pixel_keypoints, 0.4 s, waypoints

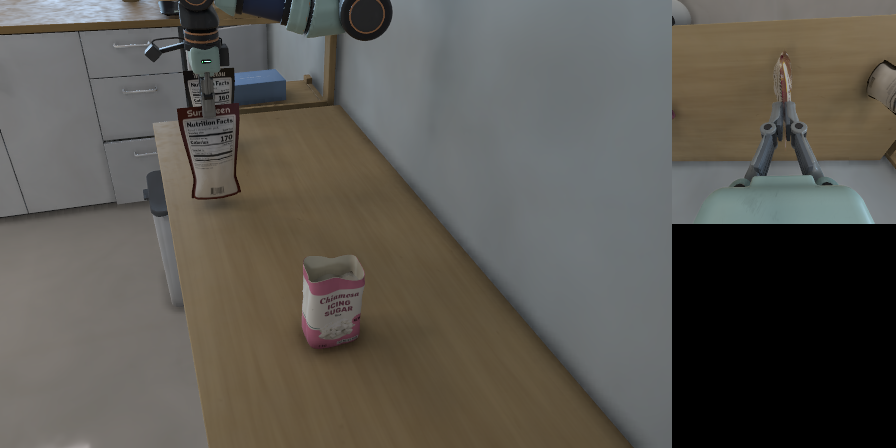R -260 -234 1098, -5 82 56, -33 -55 77, 2. Base. Camera 689, 5 -81 -58

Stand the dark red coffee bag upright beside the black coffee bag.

R379231557384316558383312553 B500500500
